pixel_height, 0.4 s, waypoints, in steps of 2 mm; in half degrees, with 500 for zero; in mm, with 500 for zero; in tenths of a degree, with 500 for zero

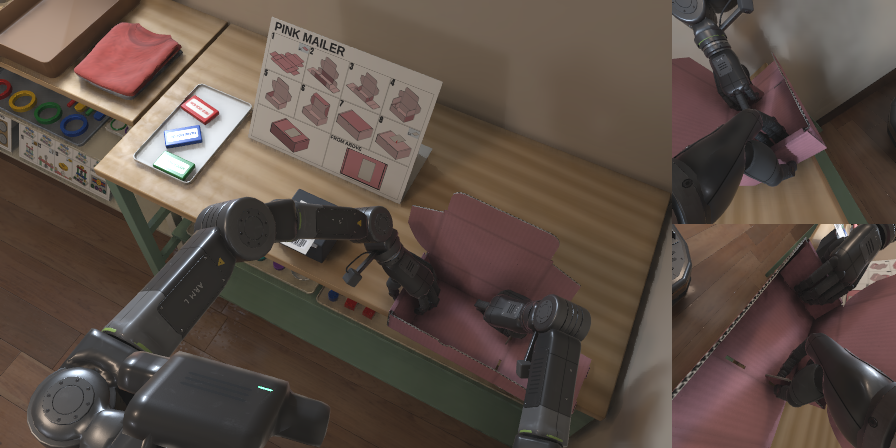R 360 1160 486, 30 95 10, -80 19 57, 29, tips 11 28 125, 20 39 114, -2 103 124, -10 38 103, -28 74 109. L 163 1154 545, 3 100 -2, -88 4 48, 35, tips 15 -25 124, 21 -73 125, 4 -76 125, -12 -75 122, -27 -74 109. Base. Camera 1924, 1 84 54, 100 -1 0

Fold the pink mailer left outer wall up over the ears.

R504338372494501497486t502516496i501494496m507495502r501496497l501499501 L406302384502500503476t502482495i500511498m500507499r500503499l500504500 B500500500
